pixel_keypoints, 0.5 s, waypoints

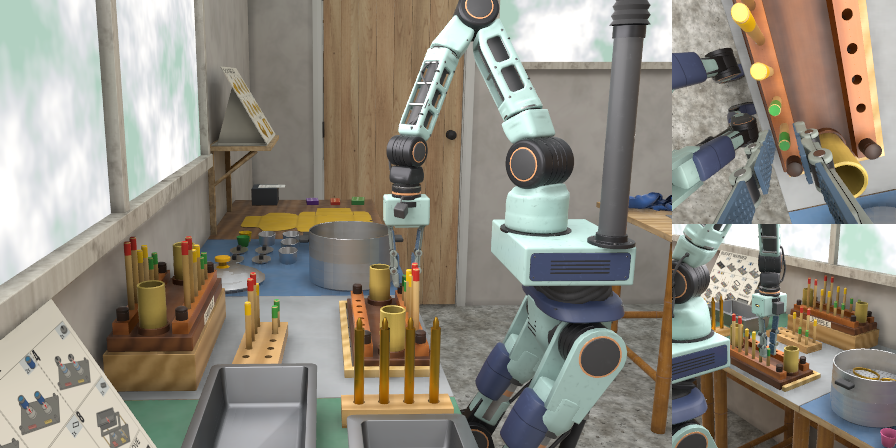R 154 117 1514, 1 98 21, -100 1 -3, 26. Base. Camera 541, 0 -98 -21

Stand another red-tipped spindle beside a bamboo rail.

R564466490574546490552546490 B500500500
